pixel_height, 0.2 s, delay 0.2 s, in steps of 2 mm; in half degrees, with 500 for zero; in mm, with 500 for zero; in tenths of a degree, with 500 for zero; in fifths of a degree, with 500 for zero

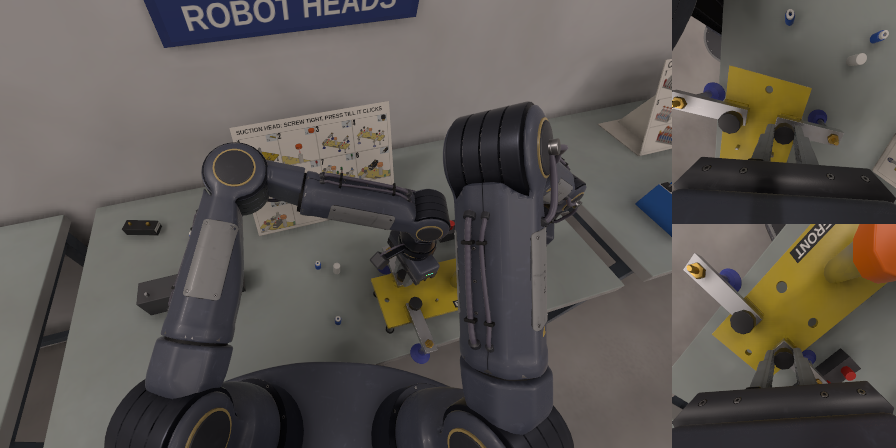R 394 632 380, 0 100 0, -92 0 40, 26. L 153 632 318, 0 100 1, -41 -1 91, 26. Base. Head 1 54. Camera 1596, 0 81 59, 100 0 0

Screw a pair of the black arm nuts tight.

R500250482500535500515 L403274481500533500515 B500500500
